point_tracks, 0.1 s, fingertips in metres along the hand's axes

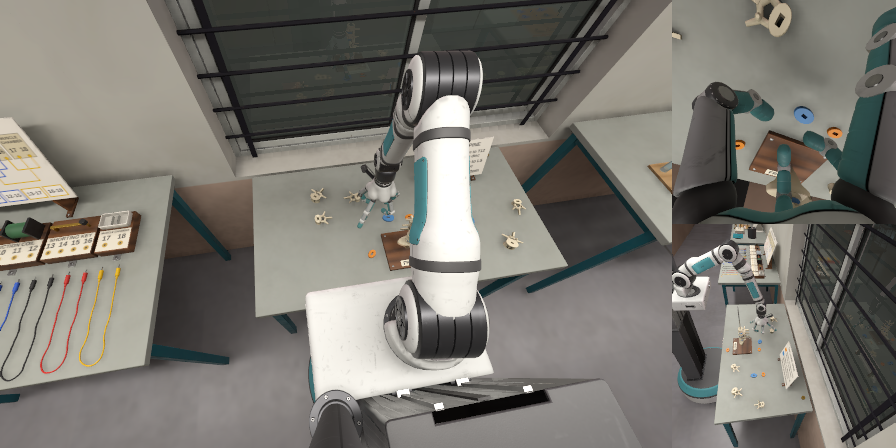R 157 -71 1055, 0 48 88, 95 28 -16, 48, tips 0 -31 132, 113 -37 129, 19 26 132, -19 26 133, -113 -37 129. Base. Camera 981, 0 -48 -88
0: (380.9, 185.3, 0.950)
1: (367.8, 201.9, 1.060)
2: (385.1, 206.8, 1.050)
3 thumb: (0.000, -0.031, 0.132)
4 index: (0.113, -0.037, 0.129)
5 middle: (0.019, 0.026, 0.132)
6 ring: (-0.019, 0.026, 0.133)
7 little: (-0.113, -0.037, 0.129)
base: (0.000, 0.000, 0.000)

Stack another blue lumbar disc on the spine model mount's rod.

0: (394.7, 188.6, 0.961)
1: (380.1, 204.3, 1.073)
2: (397.3, 209.6, 1.062)
4 index: (0.113, -0.036, 0.129)
6 ring: (-0.019, 0.026, 0.132)
